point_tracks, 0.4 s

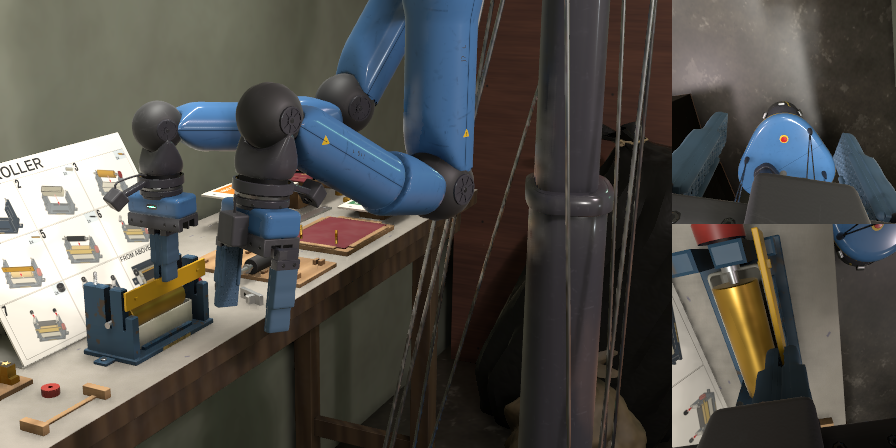R -258 72 1623, 1 96 27, 88 12 -46, 3. L -98 97 1234, -11 98 19, -62 -21 76, 94. Camera 624, 0 -96 -27
0: (160.7, 194.0, 1.590)
1: (158.7, 269.6, 1.628)
2: (171.0, 271.7, 1.618)
10: (259.9, 205.5, 1.211)
11: (223.5, 294.2, 1.277)
12: (278.8, 321.3, 1.191)

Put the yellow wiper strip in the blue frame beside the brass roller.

0: (158.0, 201.7, 1.596)
1: (156.4, 276.9, 1.633)
2: (167.0, 278.8, 1.624)
10: (260.0, 205.3, 1.211)
11: (223.6, 294.0, 1.277)
12: (279.0, 321.1, 1.191)
